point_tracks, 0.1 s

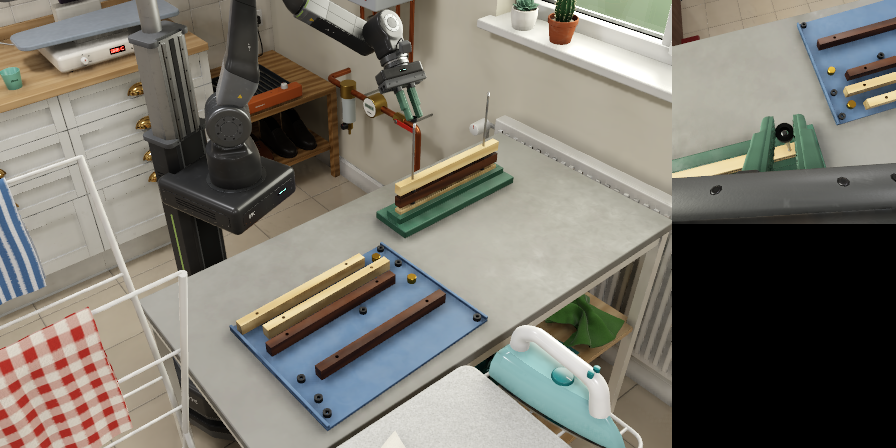R 189 -268 1721, 33 94 -4, -90 30 -33, 17. Base. Camera 1146, -4 -80 -60
0: (396.2, 67.4, 1.726)
1: (418.9, 111.4, 1.727)
2: (406.1, 115.2, 1.715)
base: (0.000, 0.000, 0.000)

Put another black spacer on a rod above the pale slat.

0: (396.5, 68.7, 1.728)
1: (416.3, 113.6, 1.726)
2: (409.1, 115.7, 1.720)
